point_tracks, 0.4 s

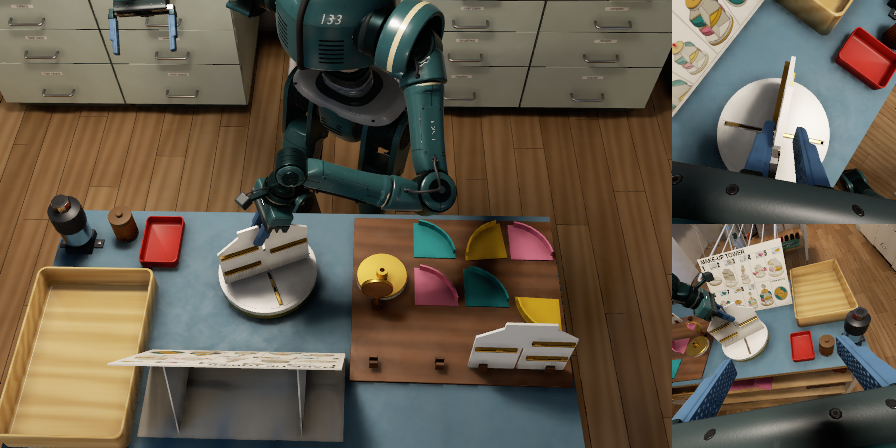R -407 -376 1630, 7 100 -1, -100 7 1, 110. L -167 23 1627, -38 64 67, -35 -77 53, 22. Base. Camera 1527, -2 -57 -82
0: (140.1, -10.0, 1.631)
1: (174.2, 44.0, 1.630)
2: (113.3, 48.2, 1.630)
10: (274.8, 196.4, 1.547)
11: (253.4, 226.3, 1.638)
12: (259.3, 241.5, 1.616)
base: (0.000, 0.000, 0.000)

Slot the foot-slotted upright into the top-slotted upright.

0: (140.1, -10.0, 1.631)
1: (174.2, 44.1, 1.630)
2: (113.3, 48.2, 1.630)
10: (272.9, 180.9, 1.502)
11: (251.3, 212.8, 1.594)
12: (257.6, 228.2, 1.572)
